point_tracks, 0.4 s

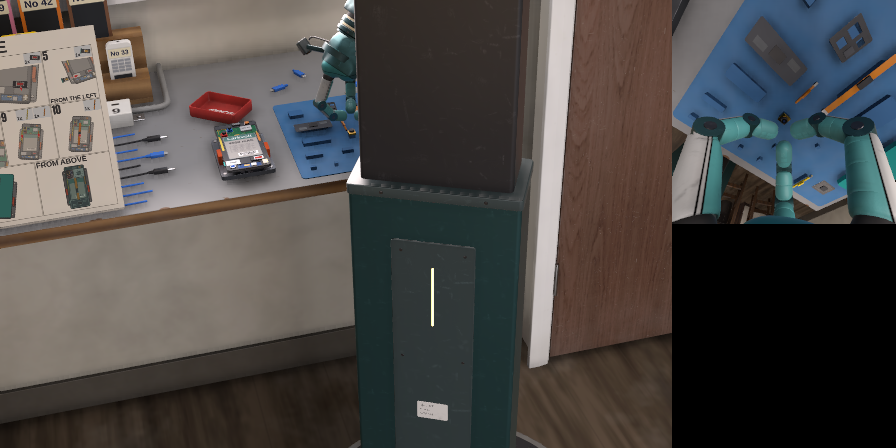R 26 -188 1987, 4 83 55, 88 -29 38, 17, tips 0 -16 136, 14 8 136, -14 8 136. Base. Camera 979, -5 -83 -55
0: (347.5, 54.9, 1.921)
1: (340.8, 119.6, 1.980)
2: (358.8, 114.3, 1.994)
3: (0.000, -0.016, 0.136)
4: (0.014, 0.008, 0.136)
5: (-0.014, 0.008, 0.136)
base: (0.000, 0.000, 0.000)

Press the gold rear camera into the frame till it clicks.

0: (347.5, 62.3, 1.929)
1: (341.0, 126.5, 1.988)
2: (359.1, 121.1, 2.002)
5: (-0.015, 0.008, 0.137)
